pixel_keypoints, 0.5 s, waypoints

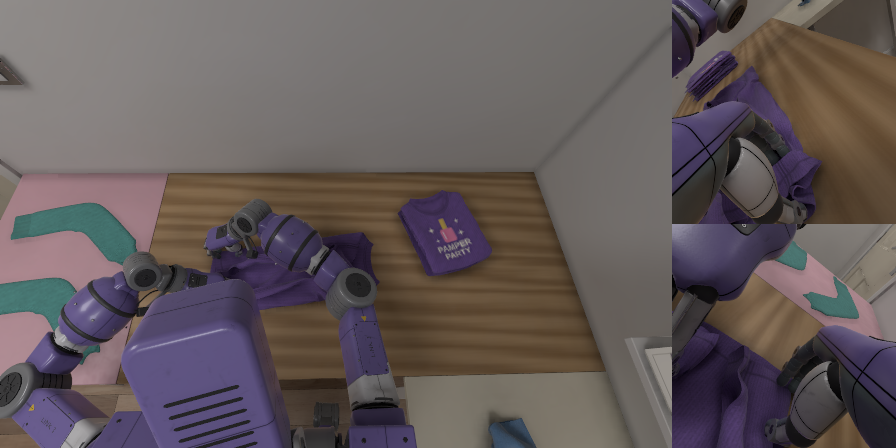R -307 85 943, -5 45 89, -100 0 -5, 38, tips 14 20 124, 21 73 125, 4 74 125, -13 74 121. L -308 201 883, 4 46 89, -100 3 3, 52, tips 14 -13 125, 21 -80 126, 4 -81 126, -13 -81 122. Base. Camera 903, 3 -46 -89

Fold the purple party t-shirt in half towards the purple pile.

R380518504397544503387544504t502521496i500488498m500494499r500494500 L367591503377611502392610503t502477496i500514498m500508499r500508500
